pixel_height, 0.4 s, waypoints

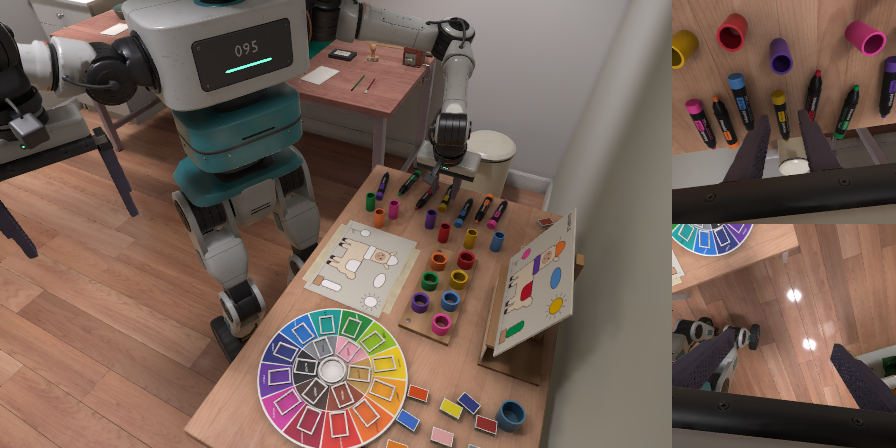R -377 423 438, 0 100 0, -81 0 -59, 128. L 257 690 821, 15 91 37, -90 -3 44, 38. Base. Camera 759, -2 70 72, 100 2 0

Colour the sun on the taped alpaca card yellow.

R081225337 L446189054510501492500 B500500500
